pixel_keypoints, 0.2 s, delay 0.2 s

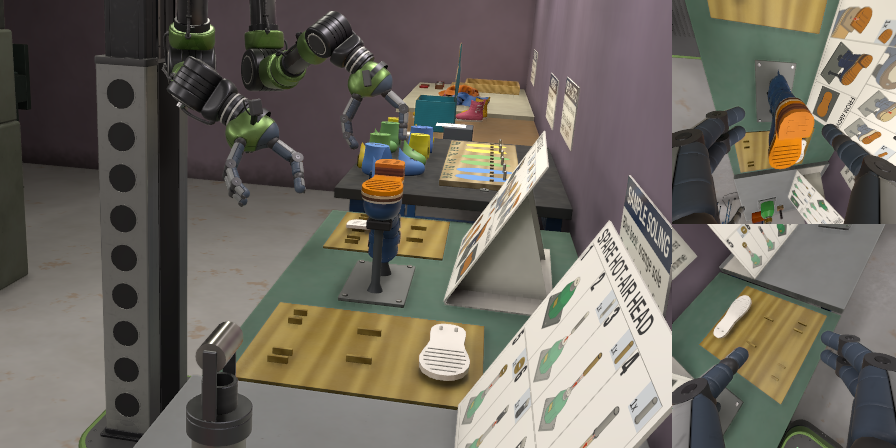R -106 -57 1315, 31 86 -40, -91 16 -37, 80, tips 0 -49 146, 12 48 147, -12 48 147. L 85 -176 1636, 14 99 2, 97 -13 -20, 84, tips 0 51 145, 12 -50 147, -12 -50 146. Base. Camera 1305, 5 -96 -27

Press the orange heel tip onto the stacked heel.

R415357500464440501404453499t500500500i500500500m500500500 L502277553541343541492367540t500501501i500499500m500499500 B500500500
